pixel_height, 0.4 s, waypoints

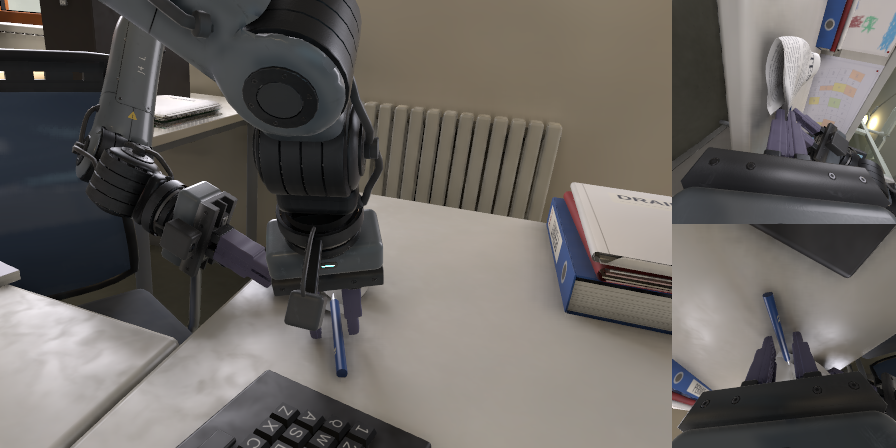R 17 270 436, 14 91 38, -98 17 -5, 26. L -59 263 516, 88 34 -34, 32 -94 -12, 2. Base. Camera 291, 3 36 93, 100 -7 0

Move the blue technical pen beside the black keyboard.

R333317021500500500481 L267270028500500500503 B500500500
